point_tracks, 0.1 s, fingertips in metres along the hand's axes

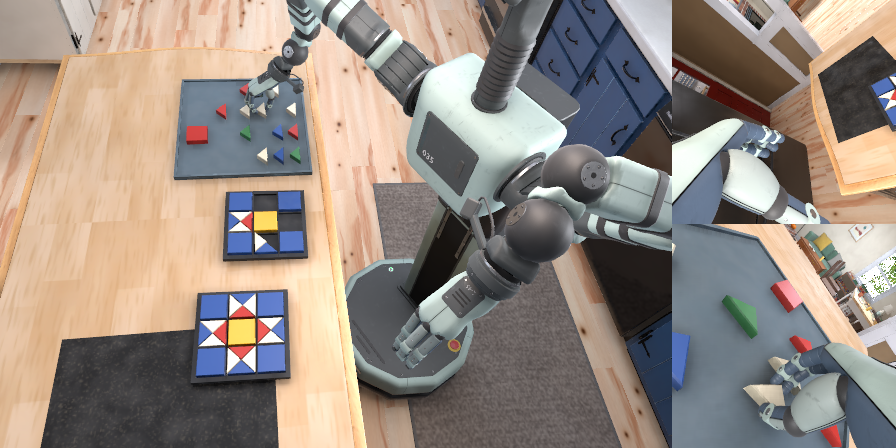R -215 -333 1414, -9 56 82, -98 12 -18, 19, tips 13 24 104, 20 55 105, 5 56 105, -9 34 53. L 124 140 654, -7 57 82, 82 -44 37, 81, tips 13 10 103, 18 -89 104, 3 -89 105, -11 -90 102. Base. Camera 1021, 8 -56 -82
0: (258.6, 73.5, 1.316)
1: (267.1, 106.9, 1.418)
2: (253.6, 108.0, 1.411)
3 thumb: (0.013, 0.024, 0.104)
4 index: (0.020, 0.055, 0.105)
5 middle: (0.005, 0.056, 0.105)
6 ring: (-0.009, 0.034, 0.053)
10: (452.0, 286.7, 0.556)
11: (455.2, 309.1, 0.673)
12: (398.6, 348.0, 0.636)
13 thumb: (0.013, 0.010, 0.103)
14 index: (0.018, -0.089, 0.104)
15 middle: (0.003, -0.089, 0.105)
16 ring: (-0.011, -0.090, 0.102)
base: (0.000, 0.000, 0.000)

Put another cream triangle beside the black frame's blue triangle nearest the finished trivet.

0: (258.7, 72.3, 1.312)
1: (264.6, 106.1, 1.413)
2: (256.2, 106.7, 1.409)
3 thumb: (0.013, 0.029, 0.103)
4 index: (0.019, 0.052, 0.105)
5 middle: (0.005, 0.053, 0.104)
6 ring: (-0.009, 0.034, 0.051)
10: (454.5, 283.9, 0.553)
11: (456.3, 307.5, 0.670)
12: (399.7, 346.1, 0.632)
